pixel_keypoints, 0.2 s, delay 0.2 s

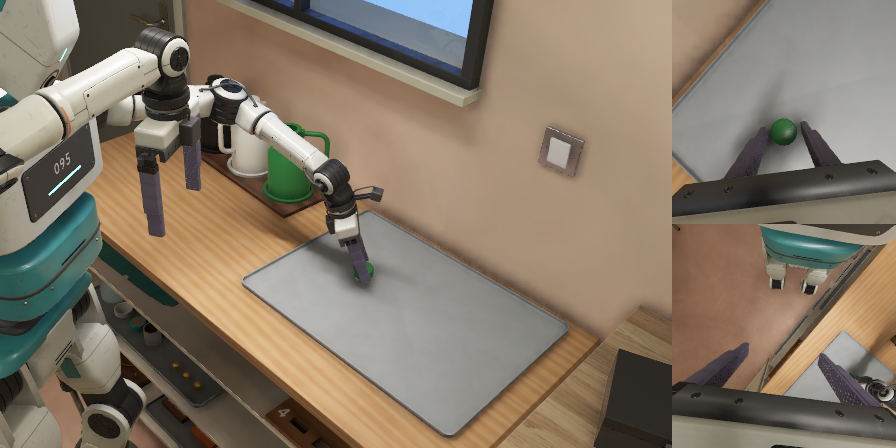R -259 -31 1186, -5 81 58, 25 -55 80, 128. L 64 100 1710, 28 77 57, 3 58 -81, 62. Base. Camera 1107, 5 -81 -58

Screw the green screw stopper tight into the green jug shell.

R334372500 L512503500527574506525550495 B500500500
